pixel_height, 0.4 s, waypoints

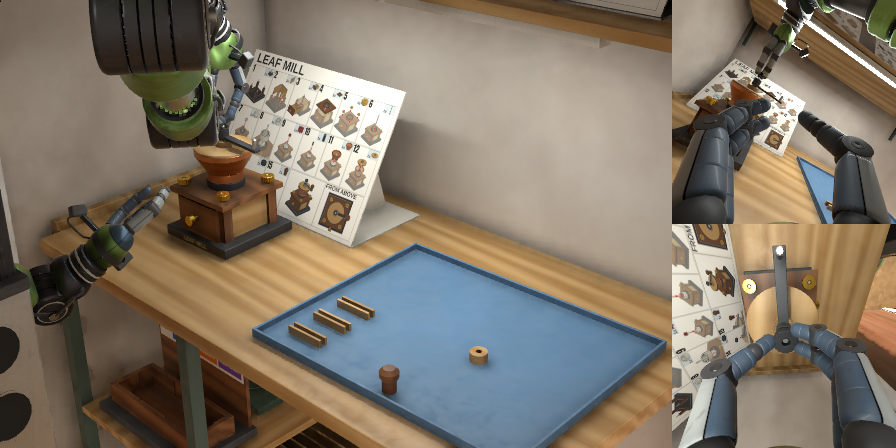R -221 639 1782, -3 100 -5, -67 -6 -74, 17, tips 0 -18 145, 12 16 145, -12 18 146. L -317 702 1563, 56 -36 74, 60 -45 -67, 30, tips 0 24 145, 12 -23 146, -12 -23 146. Base. Camera 880, -1 44 90, 100 3 0

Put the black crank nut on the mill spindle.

R222114239500500500502t500498500i500502500m500501500 L154196177500500500499t500500500i500500500m500500500 B500500500
